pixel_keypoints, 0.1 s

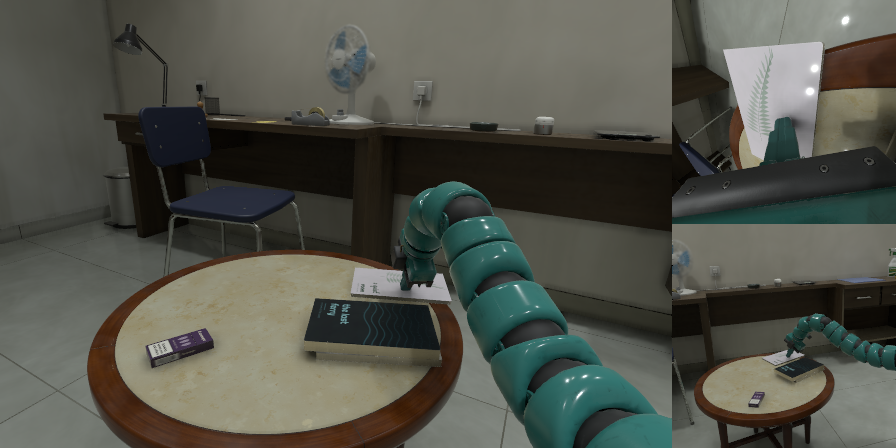R 149 128 828, -7 66 75, 6 75 -66, 0. Camera 852, 3 -95 -30

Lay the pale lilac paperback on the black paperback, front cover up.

R586538509575584507576596507
